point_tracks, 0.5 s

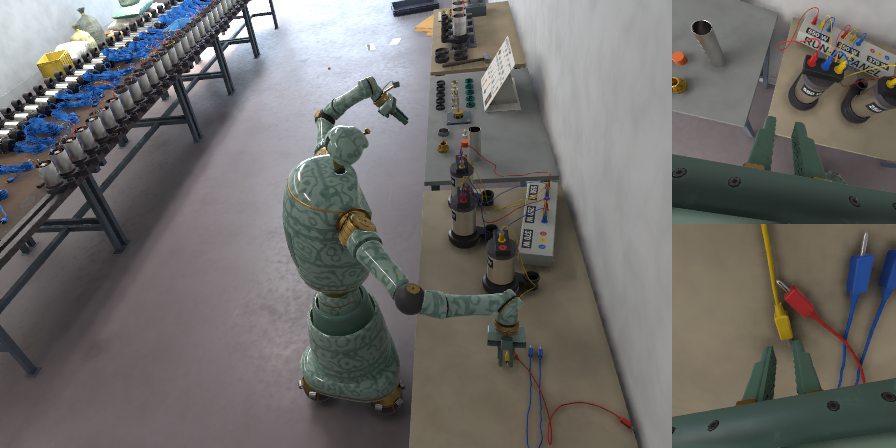R 525 427 1619, 10 91 39, 96 1 -27, 20. L 288 -434 2186, 75 57 33, -13 62 -77, 20. Base. Camera 1428, -17 -78 -61
0: (505.6, 328.7, 1.573)
1: (498.0, 360.6, 1.625)
2: (511.5, 361.6, 1.614)
10: (383.0, 100.5, 2.147)
11: (403.7, 121.3, 2.171)
12: (404.0, 116.8, 2.202)
base: (0.000, 0.000, 0.000)

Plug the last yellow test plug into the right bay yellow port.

0: (505.5, 330.6, 1.578)
1: (501.3, 362.7, 1.627)
2: (508.0, 363.2, 1.622)
10: (383.0, 100.5, 2.147)
11: (403.6, 121.3, 2.171)
12: (403.9, 116.8, 2.202)
